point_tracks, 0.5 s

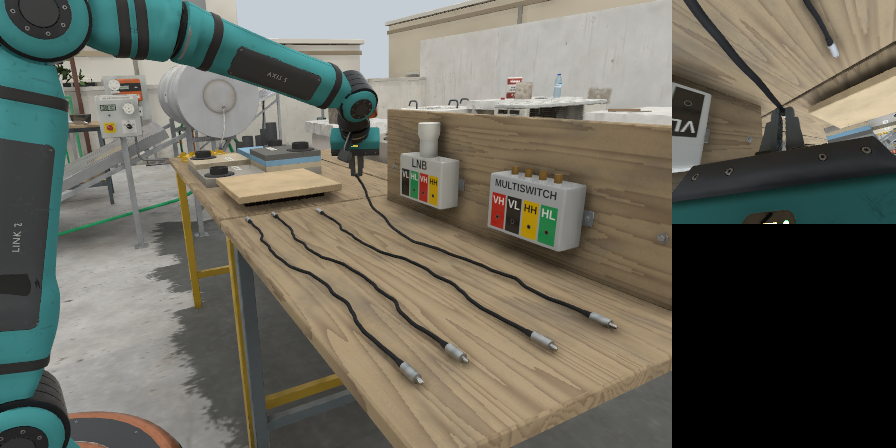R 51 -133 1112, 7 59 81, -100 0 9, 6. Camera 317, -3 -95 -30
0: (353.9, 133.0, 1.015)
1: (361.0, 169.2, 1.110)
2: (350.4, 169.3, 1.113)

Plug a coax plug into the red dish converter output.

0: (348.3, 131.4, 0.986)
1: (365.8, 170.2, 1.069)
2: (358.0, 169.7, 1.078)
